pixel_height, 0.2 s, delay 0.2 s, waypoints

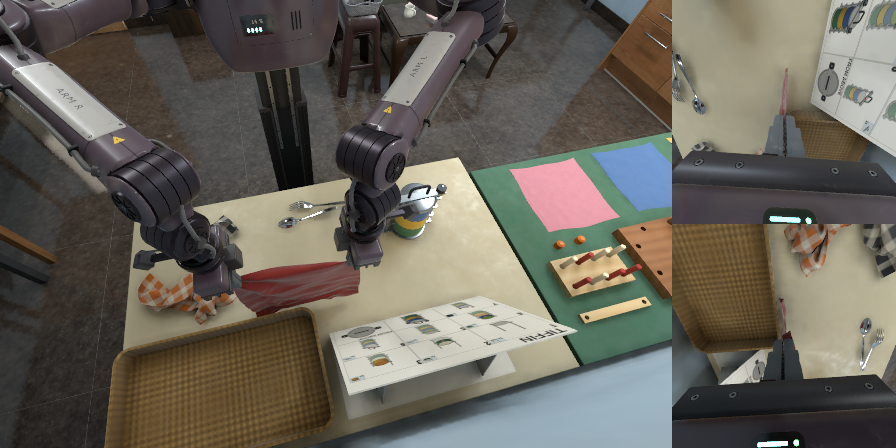R -191 582 214, 10 99 2, -24 0 97, 1. L 38 601 270, -10 100 -2, 24 0 -97, 2. Base. Camera 844, 1 86 51, 100 -1 0

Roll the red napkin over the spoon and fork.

R237274223500500500499 L347253206500500500499 B499500500
